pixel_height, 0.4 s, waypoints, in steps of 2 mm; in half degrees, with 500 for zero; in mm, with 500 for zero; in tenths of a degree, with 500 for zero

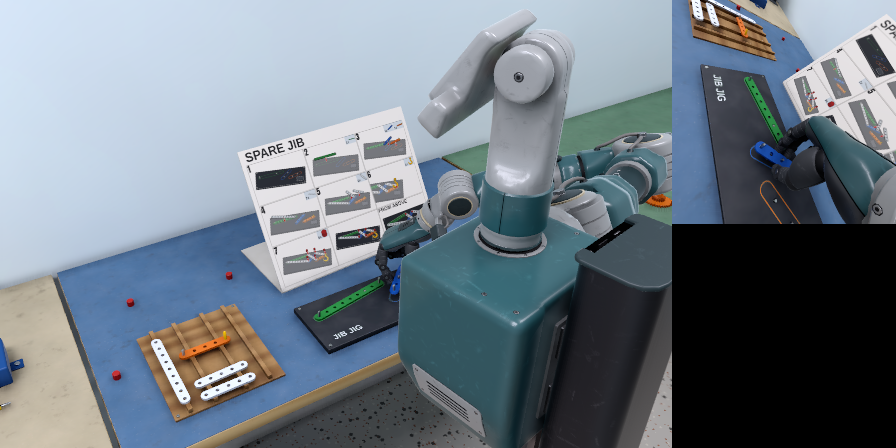R 110 776 1042, 1 100 -1, -96 1 28, 14, tips 16 32 125, 24 61 126, 6 61 125, -10 41 59, -21 41 54. Base. Camera 1615, -1 53 85, 100 2 0

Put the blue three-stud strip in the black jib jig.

R397279416501497500486t500507498i499496499m500498499r500500500l500500500 B500500500
